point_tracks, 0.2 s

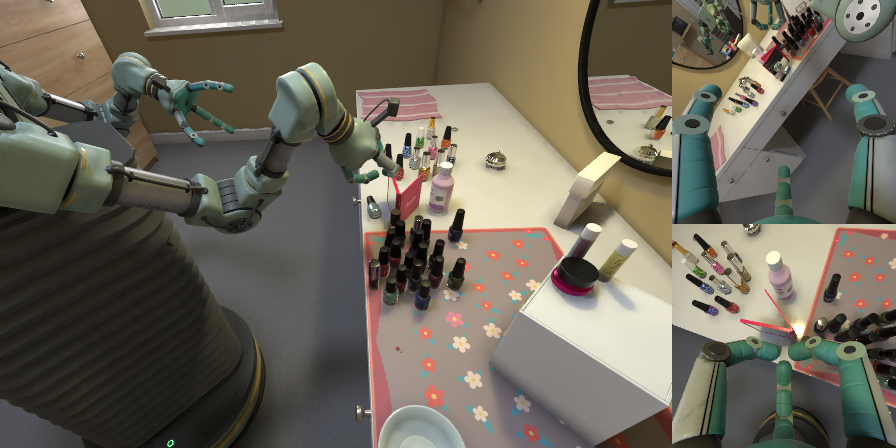R 95 -107 632, 58 33 74, -12 94 -32, 13, tips 0 -14 133, 12 7 133, -12 7 133. L -288 -256 772, 88 47 4, -39 77 -50, 142, tips 0 82 147, 71 -41 147, -71 -41 147. Camera 522, -7 -74 -67
0: (349.1, 139.0, 0.543)
1: (382.2, 163.3, 0.637)
2: (381.0, 177.5, 0.627)
3: (0.000, -0.014, 0.133)
4: (0.012, 0.007, 0.133)
5: (-0.012, 0.007, 0.133)
10: (175.0, 95.7, 0.767)
11: (198.7, 140.5, 0.732)
12: (236.7, 100.5, 0.812)
13: (0.000, 0.082, 0.147)
14: (0.071, -0.041, 0.147)
15: (-0.071, -0.041, 0.147)

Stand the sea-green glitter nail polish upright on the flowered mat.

0: (341.6, 134.1, 0.580)
1: (371.3, 165.2, 0.673)
2: (373.8, 176.0, 0.654)
10: (175.0, 95.7, 0.767)
11: (198.7, 140.6, 0.732)
12: (236.7, 100.5, 0.812)
